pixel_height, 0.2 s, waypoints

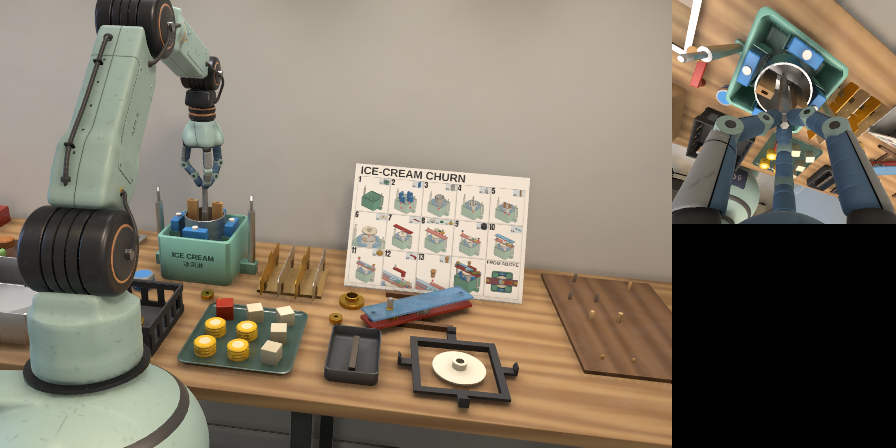R -286 453 1287, 0 100 0, 99 0 -11, 5, tips 0 -11 145, 10 6 146, -8 5 146. Base. Camera 679, 2 39 92, 100 -5 0

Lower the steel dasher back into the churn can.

R203190202500500500516t500521487i471483476m529483475 B500500500
